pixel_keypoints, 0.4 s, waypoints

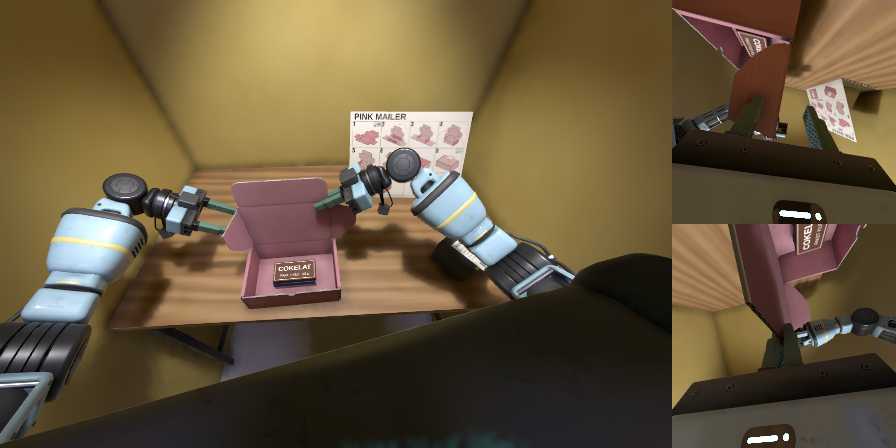R -39 -47 544, -88 36 31, 8 75 -66, 3. L -264 -7 565, 88 27 39, -6 -76 65, 56. Base. Camera 605, 0 -64 -76

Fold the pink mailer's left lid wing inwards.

R528439501483466499483472508 L360474499416481494410511503 B500500500
